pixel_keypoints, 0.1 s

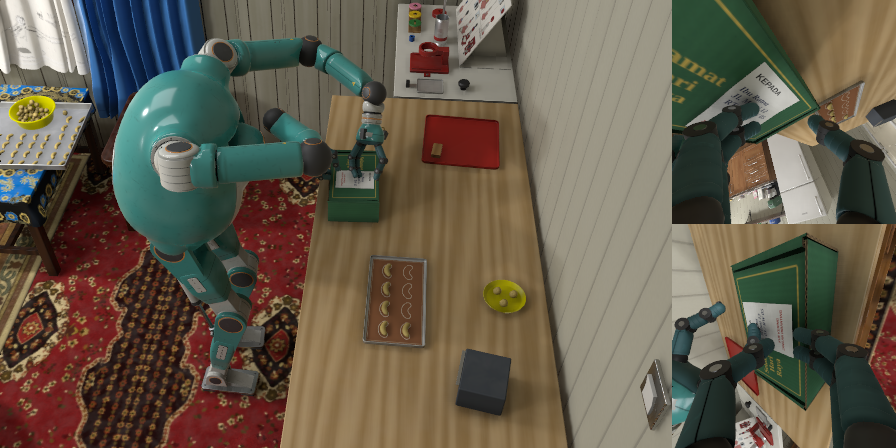R -13 -160 2196, 67 56 49, -74 43 52, 20, tips 0 -19 145, 12 18 147, -12 18 147. L 91 -148 2182, -8 98 15, 76 16 -63, 53, tips 0 36 146, 12 -35 147, -12 -34 147. Base. Camera 1573, 0 -70 -71

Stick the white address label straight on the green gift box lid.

R466382499497416500490423498t500500500i500500500m500501500 L533364501538427502521424500t500500500i500501500m500499500
